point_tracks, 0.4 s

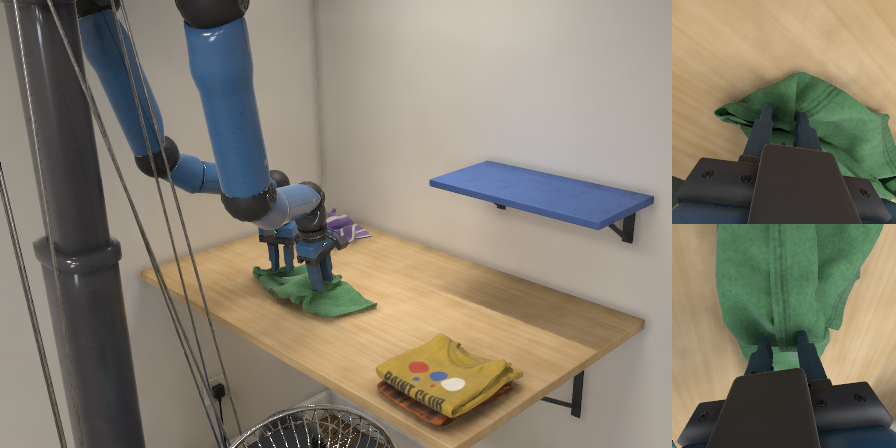R -33 134 1823, 14 86 49, 52 -48 71, 32. L -138 108 1982, 6 92 39, 93 9 -35, 29. Base. Camera 815, -4 -94 -34
0: (313.4, 236.3, 1.765)
1: (315.3, 285.3, 1.805)
2: (326.9, 273.6, 1.842)
10: (277.5, 222.3, 1.935)
11: (290.3, 266.0, 1.974)
12: (273.0, 263.9, 1.991)
base: (0.000, 0.000, 0.000)

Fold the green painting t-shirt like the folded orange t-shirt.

0: (313.4, 236.3, 1.765)
1: (316.1, 284.5, 1.808)
2: (326.2, 274.4, 1.840)
10: (277.1, 222.4, 1.936)
11: (288.9, 266.0, 1.975)
12: (273.7, 264.2, 1.990)
base: (0.000, 0.000, 0.001)
